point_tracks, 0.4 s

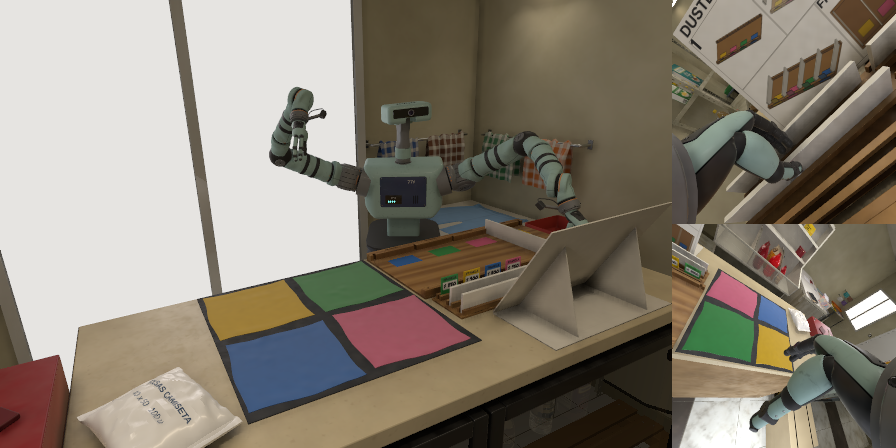R -114 -230 1515, 5 95 31, -15 31 -94, 81, tips 13 -10 103, 18 89 104, 3 90 105. L 733 75 1371, 4 95 30, -44 -26 86, 22, tips 12 -22 105, 17 -56 106, 3 -57 106. Base. Camera 589, -5 -95 -31
0: (298.3, 117.8, 1.479)
1: (304.1, 151.9, 1.563)
2: (297.6, 157.0, 1.468)
3: (0.013, -0.010, 0.103)
4: (0.018, 0.089, 0.104)
5: (0.003, 0.090, 0.105)
10: (581.3, 209.6, 1.335)
11: (570.3, 245.5, 1.389)
12: (582.7, 249.7, 1.353)
13: (0.012, -0.022, 0.105)
14: (0.017, -0.056, 0.106)
15: (0.003, -0.057, 0.106)
base: (0.000, 0.000, 0.000)

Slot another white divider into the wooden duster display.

0: (298.3, 117.8, 1.479)
1: (304.1, 151.9, 1.563)
2: (297.6, 156.9, 1.468)
10: (580.4, 214.1, 1.340)
11: (569.4, 249.8, 1.394)
12: (581.8, 254.1, 1.358)
